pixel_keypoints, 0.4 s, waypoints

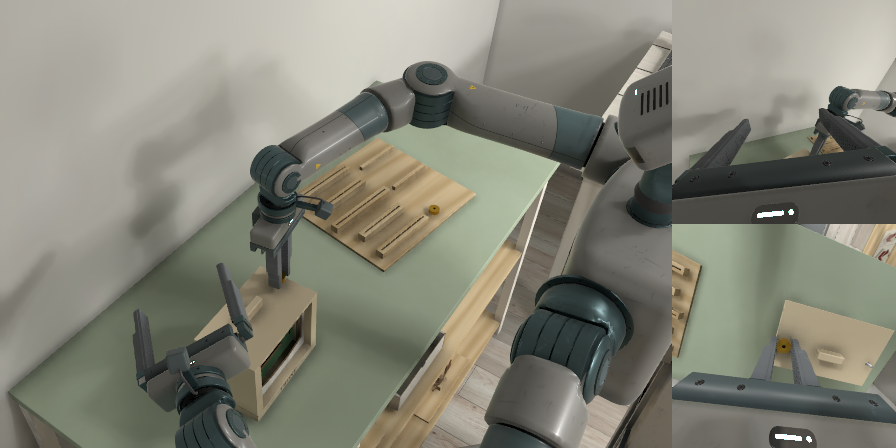R -108 98 1383, -4 72 69, -40 63 -67, 26. L -223 106 1050, -30 -59 75, 87 -49 -3, 128. Base. Camera 1223, 4 -72 -70

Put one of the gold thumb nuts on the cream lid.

R441508503444570496440580509 L360696500 B500500500
